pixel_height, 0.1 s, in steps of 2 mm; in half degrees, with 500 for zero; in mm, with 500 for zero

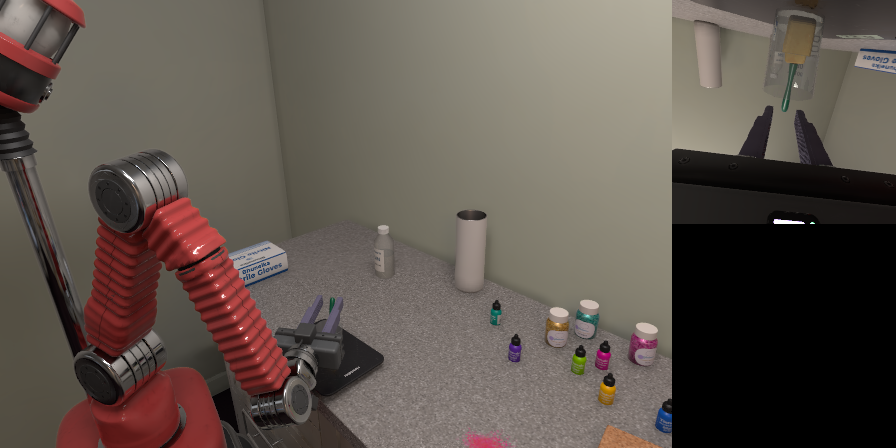R -55 529 842, 28 -7 96, -96 0 28, 34. Camera 1578, -3 38 92, 100 8 0

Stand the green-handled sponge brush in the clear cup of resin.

R325307526
